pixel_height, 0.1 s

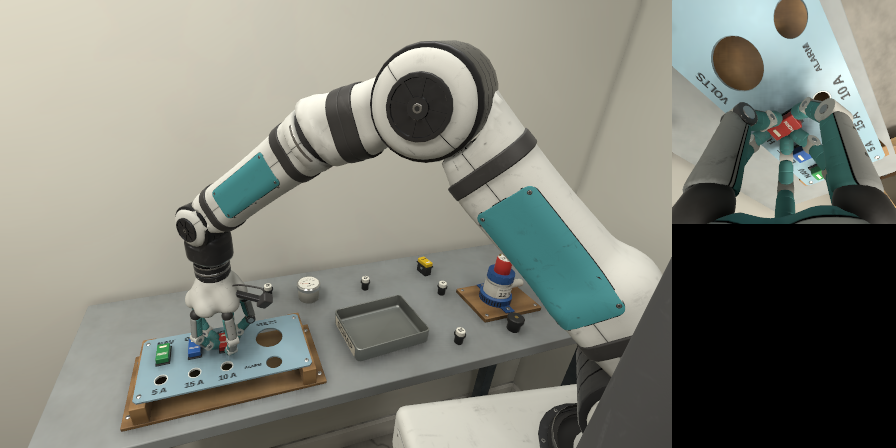R -202 524 537, 1 100 0, -96 1 -29, 18, tips 0 -17 145, 26 -8 147, 8 15 144, -7 16 144, -23 -8 147. Base. Camera 590, 1 46 89, 100 -2 0

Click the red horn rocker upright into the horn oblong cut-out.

R223337066500500501491t500499500i499500500m500499500r500500500l501500500 B500500500
